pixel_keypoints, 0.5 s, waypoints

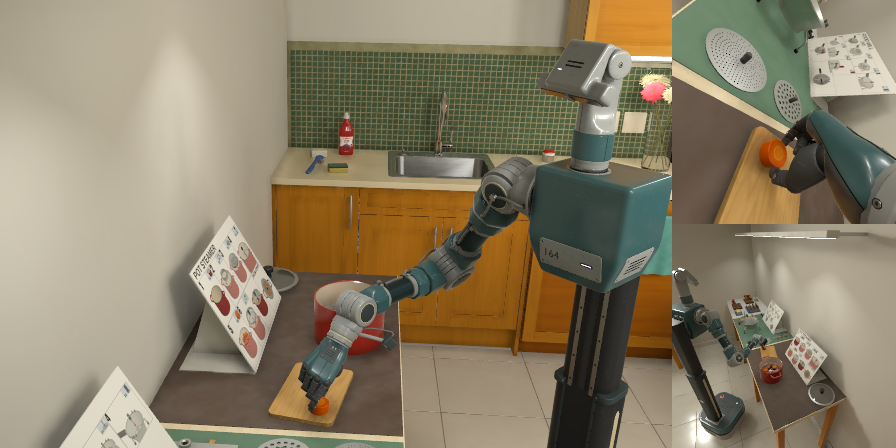R -42 392 1472, -31 86 41, -39 28 -88, 22, tips 15 21 124, 15 72 125, 6 44 72, -10 40 63, -21 39 57. Base. Camera 912, 2 -94 -34

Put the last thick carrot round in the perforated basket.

R498661485483721481478729490t501510499i501490498m500500494r500500496l501500497
